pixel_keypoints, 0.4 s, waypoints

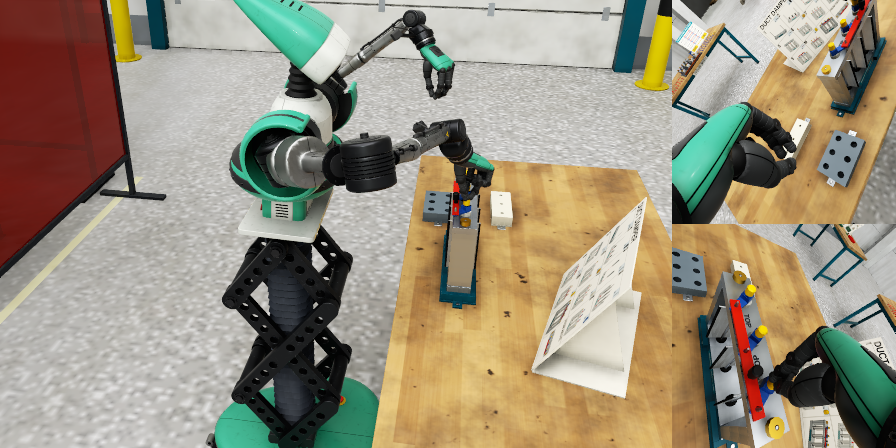R 315 -71 1678, 2 87 50, 76 -33 55, 0, tips 13 42 124, 24 47 125, 7 52 123, -10 41 61, -22 40 56. L 288 -380 2033, -1 87 49, -71 -35 62, 4, tips 15 -38 124, 24 -56 125, 6 -57 125, -10 -41 66, -21 -39 59. Base. Camera 1012, 0 -87 -49

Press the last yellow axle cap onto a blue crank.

R634387500626457499632454500t502496500i499506500m500505502r500500502l500500502 L601244500594303502602307499i500500500r500500500l500500500 B500500500
